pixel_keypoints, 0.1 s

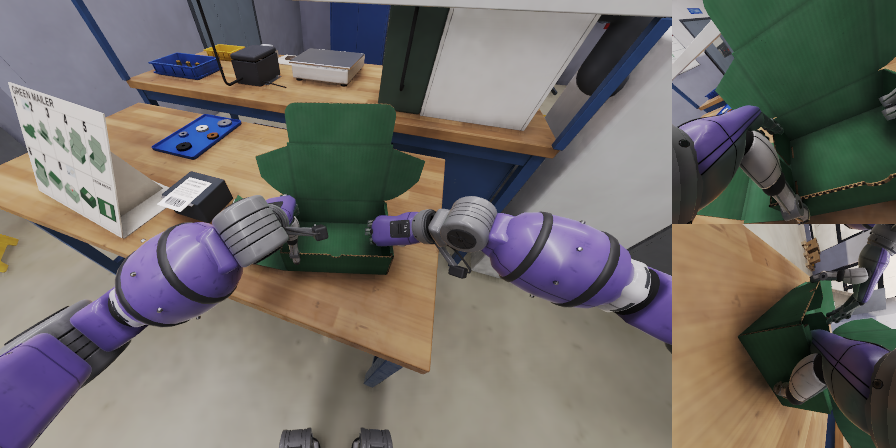R 118 32 559, 5 8 100, -100 2 5, 4, tips 16 37 123, 21 56 123, 4 56 123, -12 56 122. L -91 19 499, 7 52 85, 15 84 -52, 96, tips 15 19 119, 21 -104 125, 4 -113 121, -12 -103 122. Base. Head 0 50. Camera 477, 0 -64 -77

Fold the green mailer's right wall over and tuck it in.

R557520510549521509542521508t502526488i499492497m500495498r500500500 L444463514460548506458483510t500499501i500499500m500503501r500500500 B500500500
